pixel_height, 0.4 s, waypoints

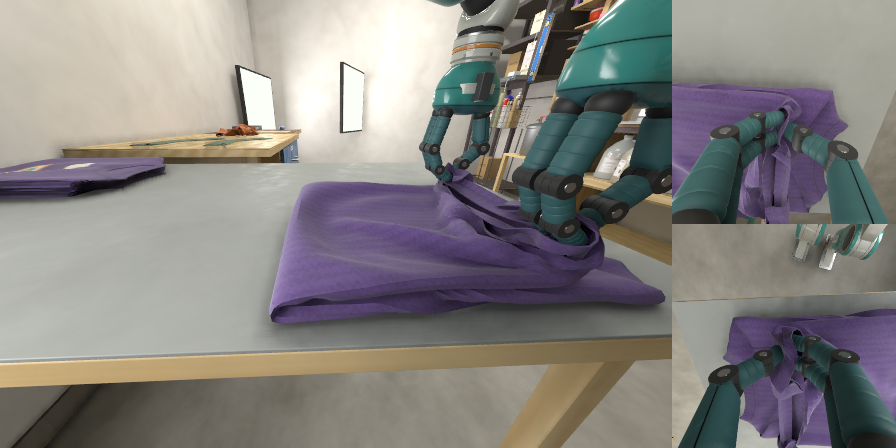R 194 79 166, 1 100 0, -100 1 -5, 0, tips 0 -6 142, 12 10 145, -12 7 144. L 186 79 372, -1 100 1, 100 1 4, 0, tips 0 5 142, 12 -8 145, -12 -8 145. Base. Head 15 25. Camera 140, 0 42 91, 100 0 0

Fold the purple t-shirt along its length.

R580236050500500501500t500524484i500478489m500480490 L453178050500500500500t500476485i500521489m500520489 B500500500
